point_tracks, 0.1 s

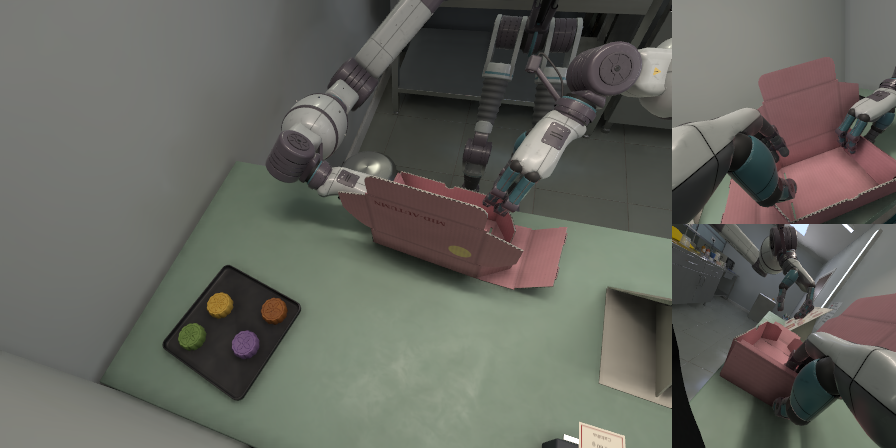R 107 -13 888, 47 61 64, 78 7 -63, 24, tips 21 36 153, 30 81 154, 6 81 154. L 312 -62 753, -24 55 80, 46 -66 59, 39, tips 21 -28 153, 30 -88 155, 6 -88 154. Base. Camera 1654, -14 -55 -82
0: (359.7, 181.4, 0.811)
1: (374.0, 216.7, 0.902)
2: (390.7, 217.8, 0.874)
3: (0.021, 0.036, 0.153)
4: (0.030, 0.081, 0.154)
5: (0.006, 0.081, 0.154)
10: (537.9, 146.5, 0.657)
11: (500.2, 181.3, 0.771)
12: (493.7, 200.2, 0.736)
13: (0.021, -0.028, 0.153)
14: (0.030, -0.088, 0.155)
15: (0.006, -0.088, 0.154)
base: (0.000, 0.000, 0.000)

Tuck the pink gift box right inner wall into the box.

0: (359.7, 181.5, 0.811)
1: (374.3, 216.7, 0.902)
2: (390.6, 217.7, 0.875)
3: (0.022, 0.037, 0.153)
5: (0.006, 0.080, 0.154)
10: (571.3, 172.5, 0.632)
11: (523.5, 197.6, 0.749)
12: (517.5, 219.9, 0.718)
13: (0.021, -0.027, 0.153)
15: (0.006, -0.088, 0.155)
